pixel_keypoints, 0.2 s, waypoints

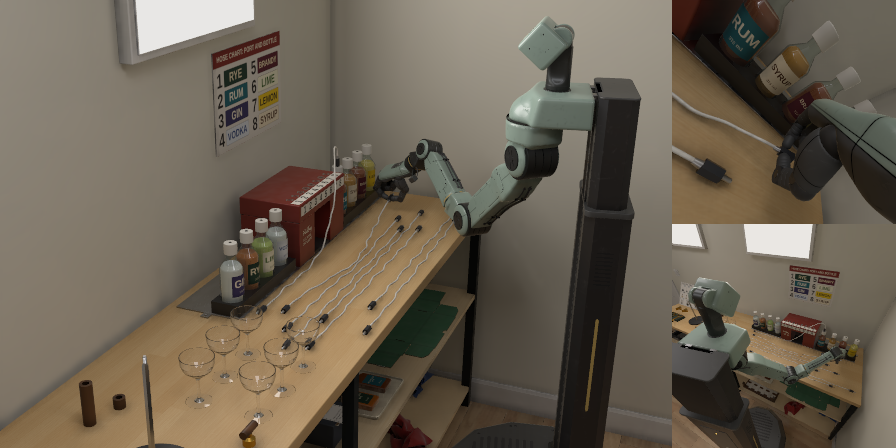R 187 -84 3183, -1 79 61, -89 -29 36, 2, tips 22 41 128, 24 70 130, 8 53 76, -14 50 68. Base. Camera 1125, 0 -93 -37

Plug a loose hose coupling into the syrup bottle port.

R556408498552454496550451495t501506498i501495497m500501499r500502499 B500500500
